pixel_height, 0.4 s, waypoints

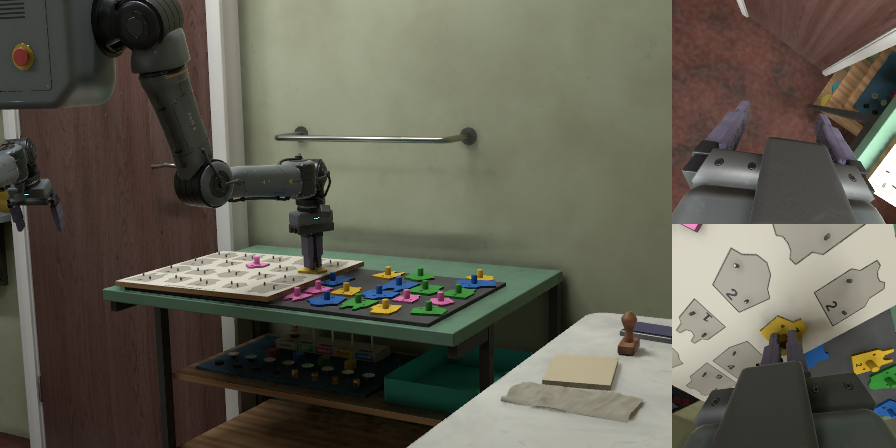R -69 453 2266, 0 100 0, 84 0 54, 12. L -757 372 2449, 6 91 42, 99 0 -13, 94. Base. Camera 503, 0 16 99, 100 3 0

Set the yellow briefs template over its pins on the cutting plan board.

R312261050500501499518 L039224131499501500500 B500500500
